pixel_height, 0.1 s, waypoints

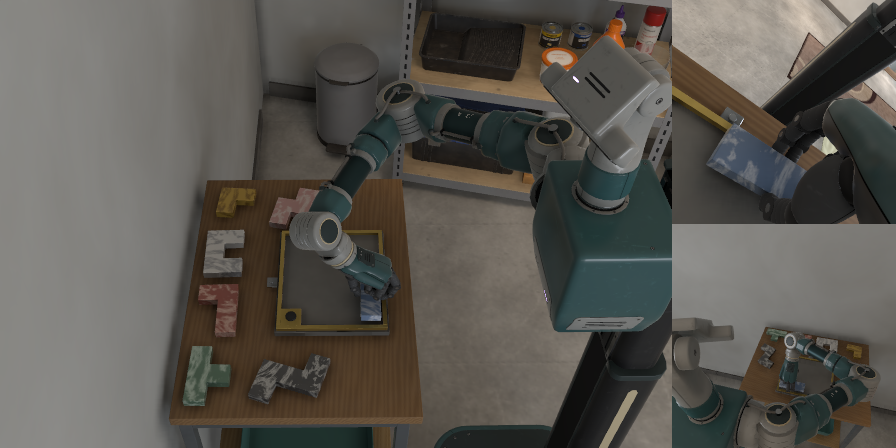R 60 1194 916, 0 100 0, 100 0 0, 34, tips 15 22 124, 24 71 125, 7 71 125, -10 42 56, -22 41 51. Base. Camera 1241, -1 74 68, 100 1 0

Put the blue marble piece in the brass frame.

R370290046500501500486t501518495i499490498m500491497r501499500l500500500 B500500500
